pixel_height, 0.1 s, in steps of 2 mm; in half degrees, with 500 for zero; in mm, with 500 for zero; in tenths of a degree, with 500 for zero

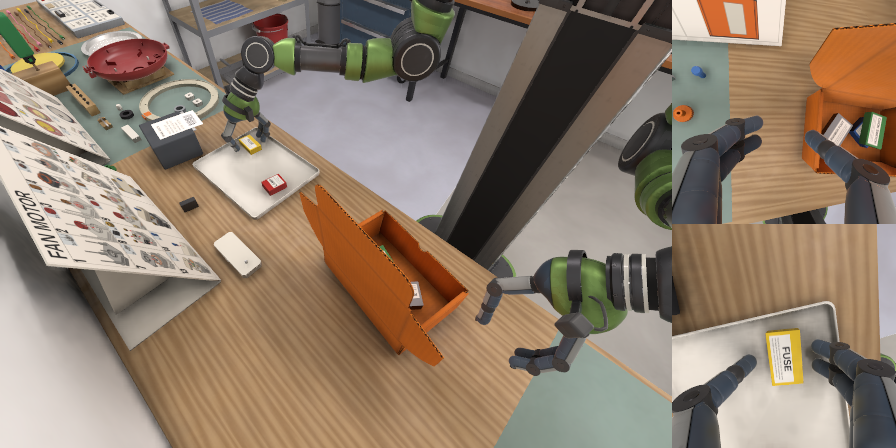R -239 564 704, -7 99 10, 77 -1 64, 60, tips 0 -39 145, 12 38 147, -12 38 147. L 234 435 132, -41 90 -16, -60 -13 79, 46, tips 0 32 145, 12 -31 147, -12 -32 147. Base. Camera 1391, 1 80 59, 100 -1 0

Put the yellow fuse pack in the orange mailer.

R248141411500500500501t500500500i500500500m500500500 L503335478500500500501t500501500i500500500m500500500 B500500500
